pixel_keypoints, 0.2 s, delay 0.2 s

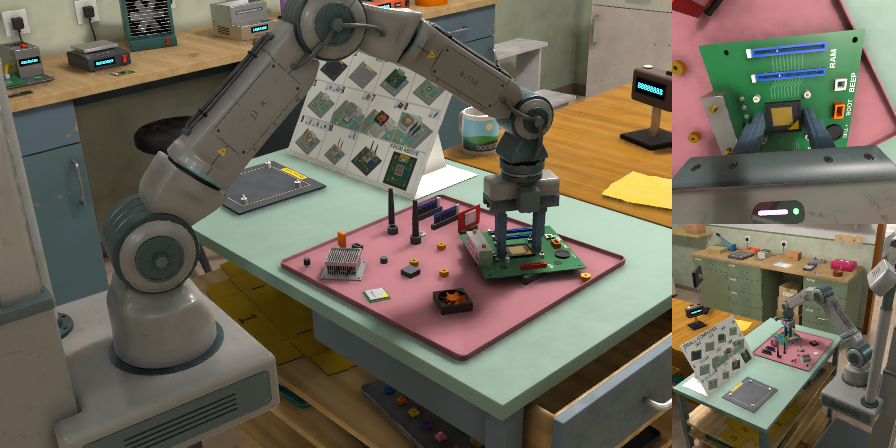R 300 35 1327, 6 91 41, 99 -10 8, 48. Base. Camera 626, -6 -91 -41

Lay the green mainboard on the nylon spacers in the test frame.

R683429500663533500698527500 B500500500
